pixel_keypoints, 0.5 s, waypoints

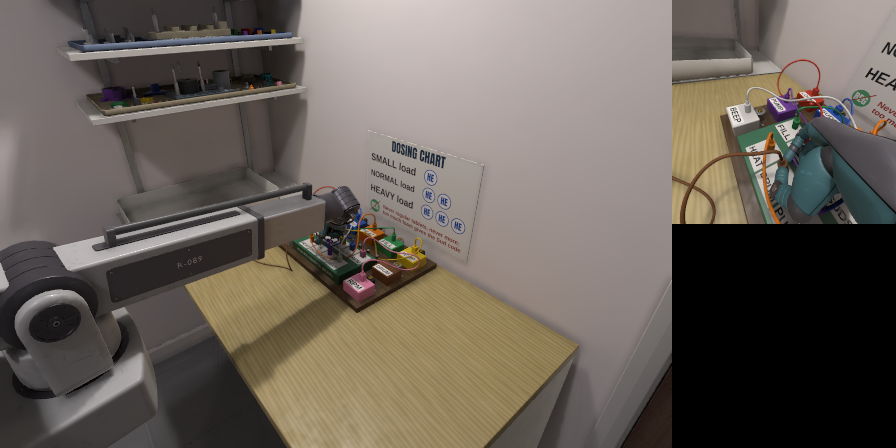R -54 55 1161, -43 79 43, 23 -37 90, 0, tips 18 36 105, 19 58 104, 7 32 69, -7 29 63, -17 31 56. Base. Camera 693, -3 -87 -49

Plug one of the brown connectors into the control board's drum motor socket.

R498485502481532506482528505t501516488i504483488m500500500r500500499l501500501 B500500500
